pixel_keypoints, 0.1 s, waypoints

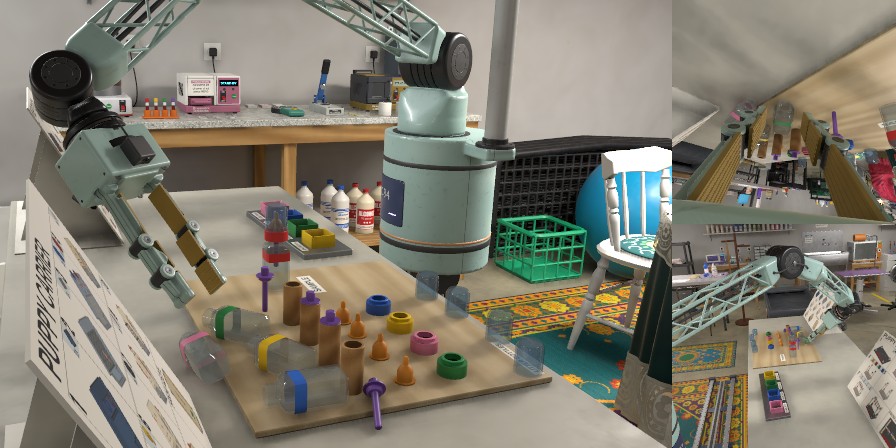R -195 77 991, 58 80 -14, 49 -20 85, 56. Base. Camera 418, 3 -96 -26

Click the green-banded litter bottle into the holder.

R337524486369642483403617485
